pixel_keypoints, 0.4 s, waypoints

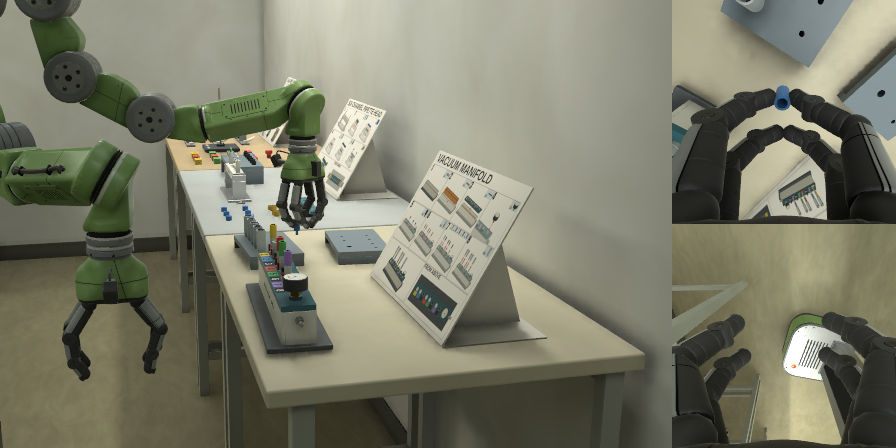R -294 185 1151, -1 97 23, -97 5 -24, 68, tips 18 -42 146, 18 42 146, -18 42 146, -18 -42 147. L -70 -5 1827, 0 97 23, 69 -17 70, 9, tips 19 11 147, 18 -14 146, -18 -7 144, -18 7 144. Base. Camera 1384, 0 -97 -23

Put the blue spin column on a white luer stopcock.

R277577499317700500246709499t500500500i500501500m500500500r500499500 L461388415465477414456479419t500493497i500509496m500501499r500499499 B500500500
